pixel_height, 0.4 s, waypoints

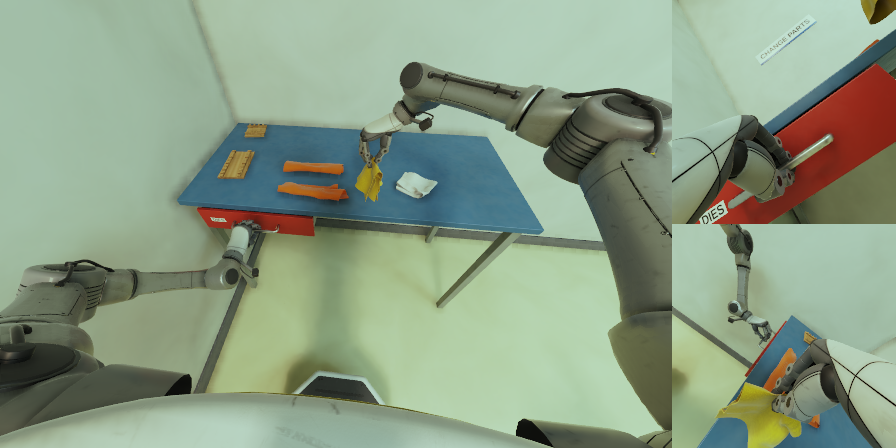R 111 414 590, -2 100 0, -100 -2 10, 0, tips 17 41 135, 25 54 136, 6 54 136, -12 52 131. L -312 697 544, 10 63 77, -6 78 -62, 0, tips 18 -45 132, 25 -56 134, 6 -53 133, -11 -58 130. Base. Head 6 50. Camera 738, 0 77 64, 100 0 0

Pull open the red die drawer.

R371161325500500500500t502521493i497488495m500493497r500500500 L254232048501500500500t505462476i494523487m499508495r500504498 B500500500 E500500
